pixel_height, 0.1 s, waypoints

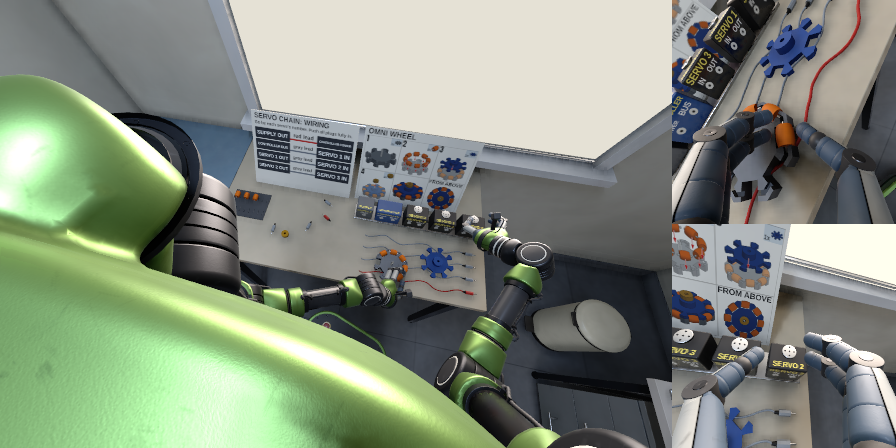R 475 742 380, 24 53 81, 95 -28 -10, 43, tips 0 -30 145, 12 29 147, -12 29 147. L 233 912 231, 57 57 59, 23 58 -78, 25, tips 0 22 145, 12 -20 146, -12 -21 146. Base. Camera 939, 0 90 44, 100 0 0

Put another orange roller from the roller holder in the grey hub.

R480219197500499500500t500500500i500500500m500500500 L401275050499500501501t500500500i500500500m500500500 B500500500
